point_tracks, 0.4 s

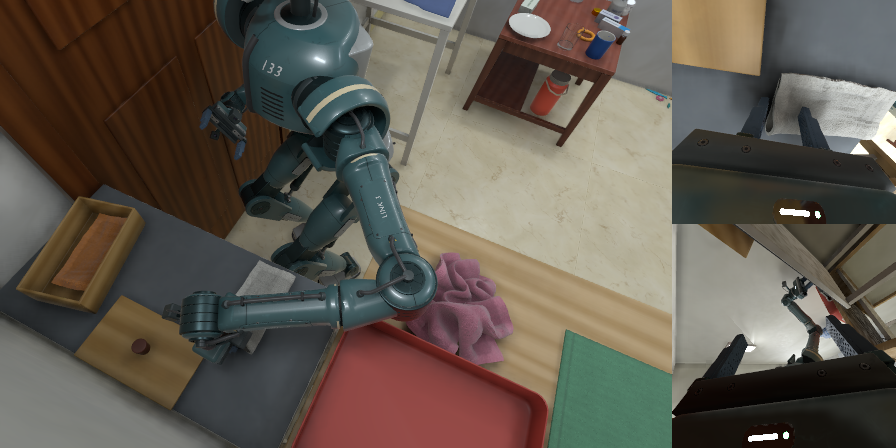R -309 -226 1033, 6 69 -72, 58 56 59, 110. L -193 219 754, 2 40 92, 46 -82 34, 42. Base. Camera 1567, 5 -50 -86
0: (227.1, 117.5, 1.119)
1: (201.7, 122.2, 0.994)
2: (238.3, 155.4, 1.071)
10: (219.6, 324.8, 0.644)
11: (246.0, 319.7, 0.765)
12: (228.8, 348.6, 0.744)
base: (0.000, 0.000, 0.000)

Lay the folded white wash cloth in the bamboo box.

0: (227.1, 117.4, 1.119)
1: (201.6, 122.1, 0.994)
2: (238.2, 155.3, 1.071)
10: (224.0, 318.8, 0.651)
11: (246.4, 319.8, 0.768)
12: (235.6, 338.0, 0.754)
